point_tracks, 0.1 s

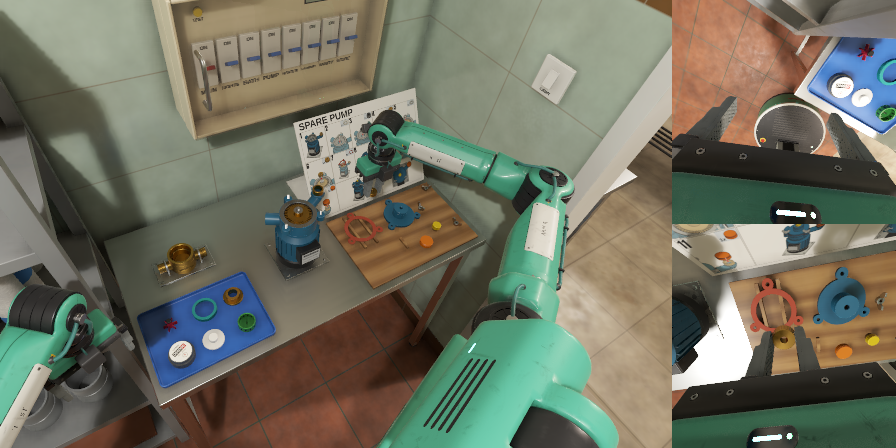R 100 -93 1172, -9 62 78, 85 -36 39, 26. L -424 256 765, -9 63 77, 62 -57 54, 110. Base. Camera 996, 9 -63 -77
0: (379.0, 156.3, 1.079)
1: (364.5, 191.7, 1.163)
2: (378.2, 186.3, 1.181)
10: (71.7, 338.1, 0.673)
11: (129.4, 340.8, 0.800)
12: (61.9, 395.3, 0.730)
base: (0.000, 0.000, 0.000)

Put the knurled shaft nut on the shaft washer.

0: (362.4, 154.6, 1.042)
1: (352.9, 190.2, 1.130)
2: (358.8, 187.2, 1.139)
10: (71.7, 338.3, 0.673)
11: (129.4, 340.9, 0.800)
12: (61.9, 395.5, 0.730)
